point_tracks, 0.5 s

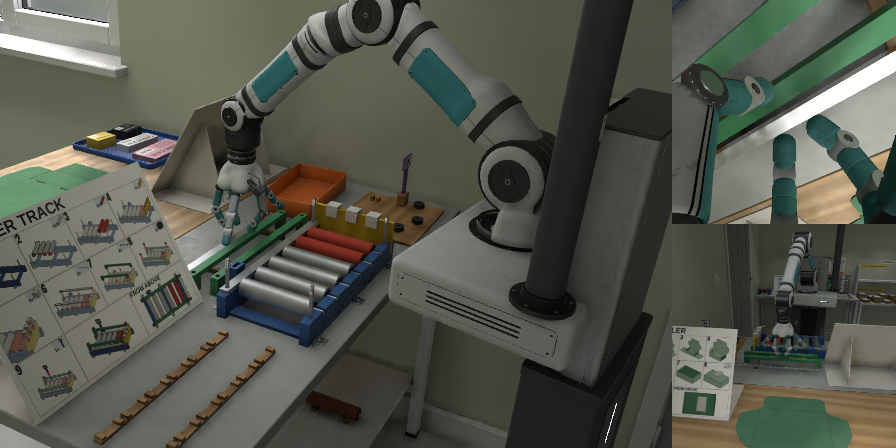R -210 0 1573, -7 91 42, -90 -24 37, 34, tips 0 -25 147, 113 -37 129, 15 20 146, -14 20 146, -111 -36 131. Base. Camera 756, 7 -90 -42
0: (240.6, 172.1, 1.523)
1: (250.2, 225.9, 1.563)
2: (229.5, 220.1, 1.583)
3: (0.000, -0.025, 0.147)
4: (0.113, -0.037, 0.129)
5: (0.015, 0.020, 0.146)
6: (-0.014, 0.020, 0.146)
7: (-0.111, -0.036, 0.131)
base: (0.000, 0.000, 0.000)

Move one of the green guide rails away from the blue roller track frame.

0: (240.5, 177.6, 1.528)
1: (250.2, 231.1, 1.568)
2: (229.4, 225.2, 1.588)
4: (0.113, -0.036, 0.129)
7: (-0.114, -0.037, 0.128)
